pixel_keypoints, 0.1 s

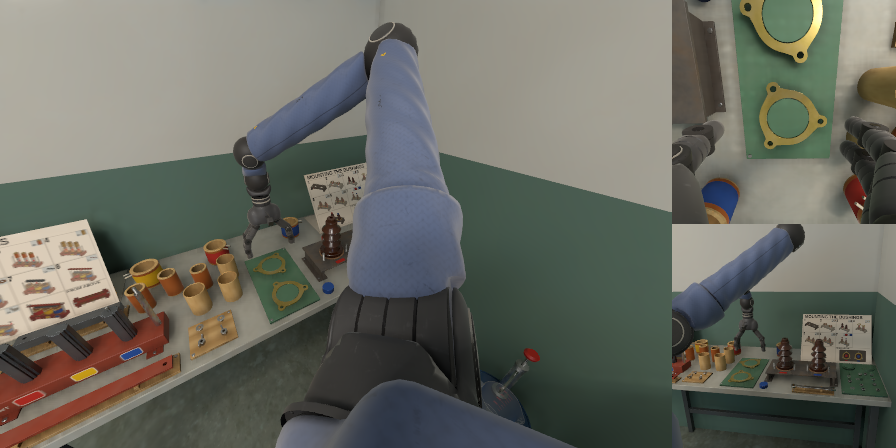R -249 80 852, 1 85 52, -88 25 -39, 137, tips 0 -81 177, 15 79 178, -15 79 178. Base. Head -68 32. Camera 641, 0 -85 -53

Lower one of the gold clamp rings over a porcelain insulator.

R427502527452531527409550524t500500500i500501500m500501500 B500500500 E501500
